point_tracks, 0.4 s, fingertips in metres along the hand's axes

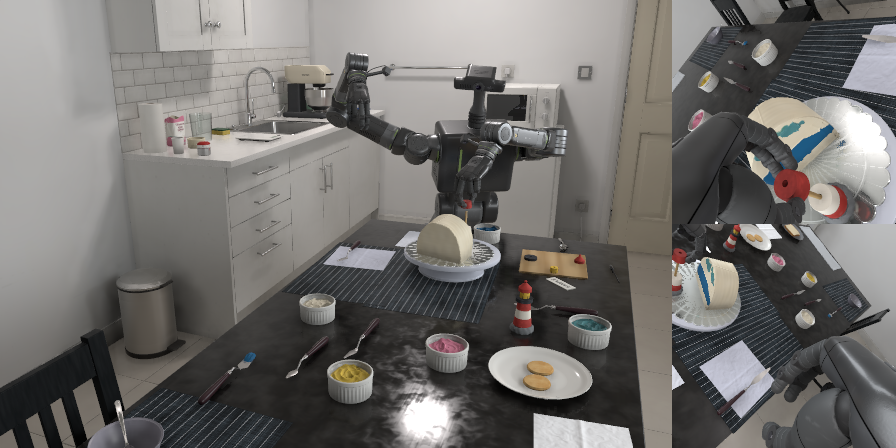R 91 -332 1990, 2 96 29, 3 29 -96, 27, tips 15 26 125, 24 68 125, 6 68 125, -10 40 66, -21 39 59. L 390 -67 1778, 2 96 29, 78 -19 60, 24, tips 15 -27 124, 24 -65 125, 6 -66 125, -10 -42 57, -22 -42 51. Base. Camera 664, -2 -96 -29
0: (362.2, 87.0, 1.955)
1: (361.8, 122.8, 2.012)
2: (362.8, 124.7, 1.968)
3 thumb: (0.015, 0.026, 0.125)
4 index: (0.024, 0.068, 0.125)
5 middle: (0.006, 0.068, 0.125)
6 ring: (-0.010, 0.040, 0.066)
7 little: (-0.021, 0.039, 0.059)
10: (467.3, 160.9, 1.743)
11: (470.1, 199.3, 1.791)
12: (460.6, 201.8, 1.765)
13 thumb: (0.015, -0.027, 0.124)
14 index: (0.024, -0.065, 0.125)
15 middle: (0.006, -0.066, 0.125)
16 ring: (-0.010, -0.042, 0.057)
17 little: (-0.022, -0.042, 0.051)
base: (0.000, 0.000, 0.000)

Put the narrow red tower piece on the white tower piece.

0: (362.3, 87.1, 1.955)
1: (361.9, 122.8, 2.012)
2: (362.9, 124.7, 1.967)
3 thumb: (0.015, 0.025, 0.125)
5 middle: (0.006, 0.067, 0.125)
6 ring: (-0.010, 0.040, 0.065)
10: (467.0, 166.9, 1.747)
11: (468.3, 205.4, 1.791)
12: (462.0, 207.2, 1.773)
13 thumb: (0.016, -0.034, 0.122)
14 index: (0.023, -0.061, 0.124)
15 middle: (0.006, -0.062, 0.123)
16 ring: (-0.010, -0.043, 0.057)
17 little: (-0.021, -0.041, 0.052)
